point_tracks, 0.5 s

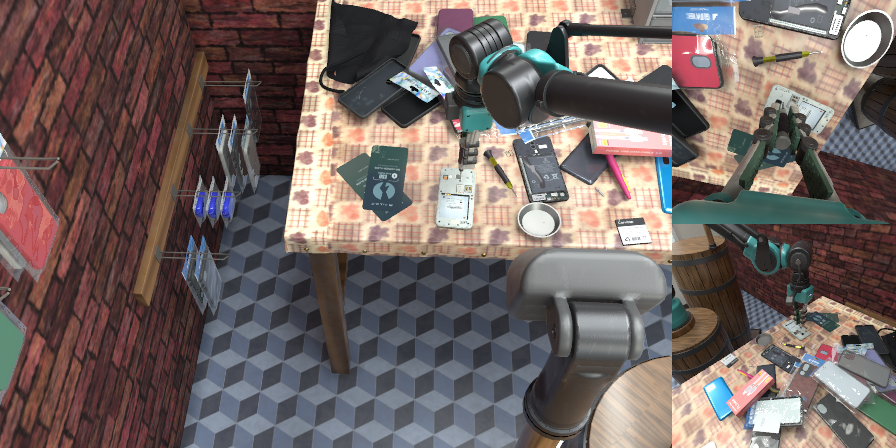R 239 -125 1308, 7 56 83, 5 83 -56, 13. Camera 1116, -7 -55 -83
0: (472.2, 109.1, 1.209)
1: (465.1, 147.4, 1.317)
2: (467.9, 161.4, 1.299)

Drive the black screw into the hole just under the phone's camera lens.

0: (470.8, 109.0, 1.215)
1: (460.8, 151.0, 1.319)
2: (469.1, 157.0, 1.310)
